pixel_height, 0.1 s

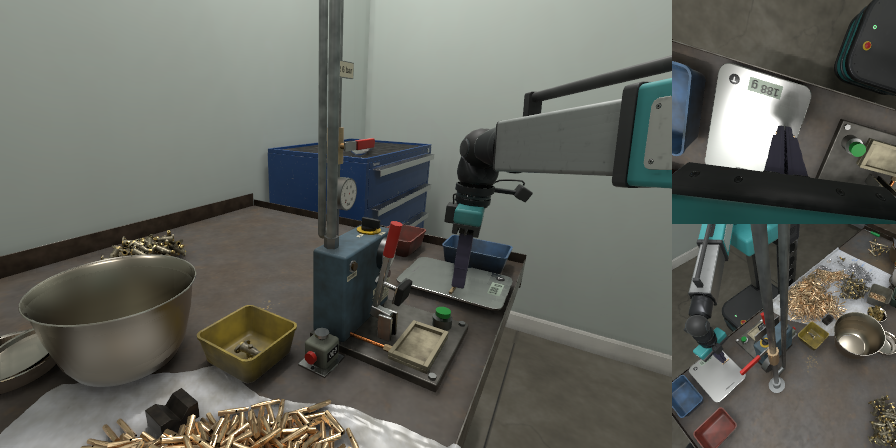R 260 337 677, -3 100 0, -42 -1 -91, 2. Camera 380, 1 31 95, 100 -2 0

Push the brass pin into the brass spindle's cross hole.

R458279042500500500498
